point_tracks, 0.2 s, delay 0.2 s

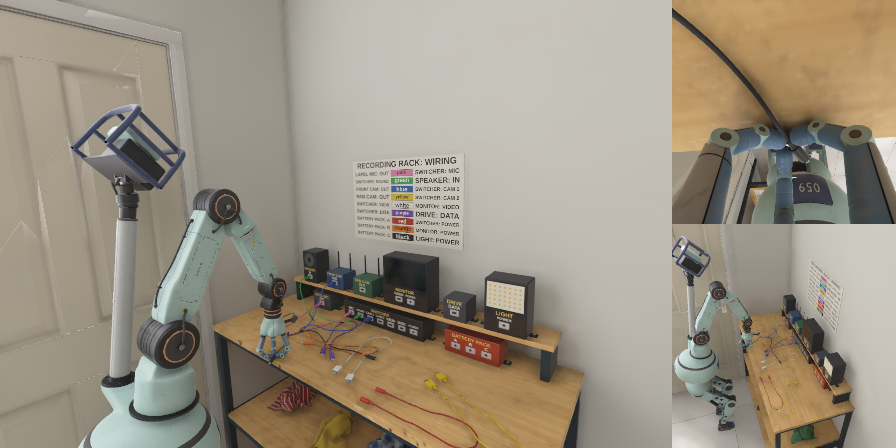R -218 465 1182, 0 99 11, 21 11 -97, 8, tips 0 -6 133, 13 8 133, -12 8 133. Base. Camera 628, -5 -99 -15
0: (272.0, 323.0, 1.168)
1: (272.7, 354.0, 1.196)
2: (272.9, 357.9, 1.168)
3: (0.000, -0.006, 0.133)
4: (0.013, 0.008, 0.133)
5: (-0.012, 0.008, 0.133)
base: (0.000, 0.000, 0.000)

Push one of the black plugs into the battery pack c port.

0: (272.1, 323.1, 1.168)
1: (272.8, 354.6, 1.192)
2: (272.9, 357.4, 1.172)
3: (0.000, 0.001, 0.129)
4: (0.006, 0.004, 0.128)
5: (-0.005, 0.003, 0.128)
